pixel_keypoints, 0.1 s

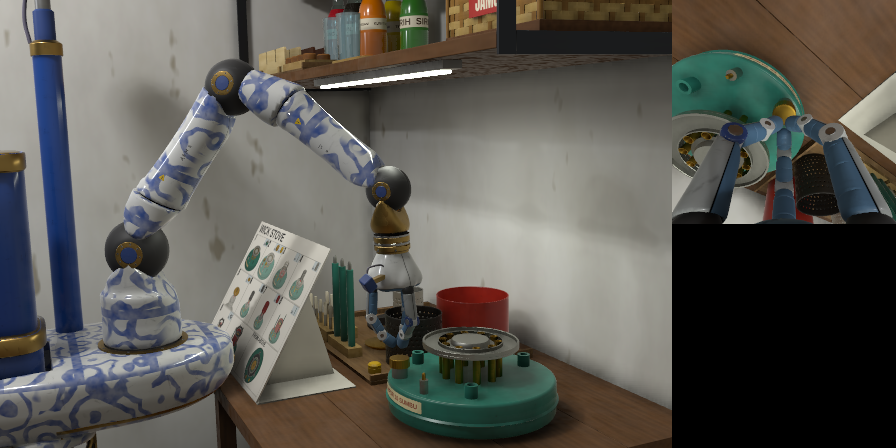R 104 191 1266, 8 99 14, -48 -9 87, 5, tips 0 -10 146, 9 5 146, -9 5 146. Base. Camera 500, -3 -99 -14

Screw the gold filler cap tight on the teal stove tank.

R556576502567683500556678503t500500500i500500500m500500500 B500500500
